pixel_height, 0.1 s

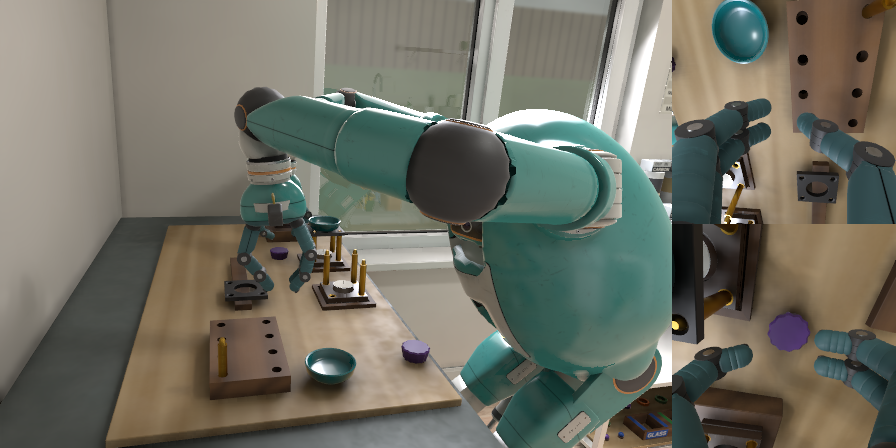R -107 345 1060, 0 100 -1, -88 0 -48, 47, tips 0 -33 133, 12 31 131, -12 31 130. L -66 278 653, 12 99 0, -99 12 -12, 21, tips 0 20 146, 12 -19 147, -12 -19 147. Base. Camera 407, 1 28 96, 100 -5 0

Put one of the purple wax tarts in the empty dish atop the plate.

R280236061500500500501t500500497i500501500m500501500 L256291127500500501500t500500500i500500500m500500500 B500500500
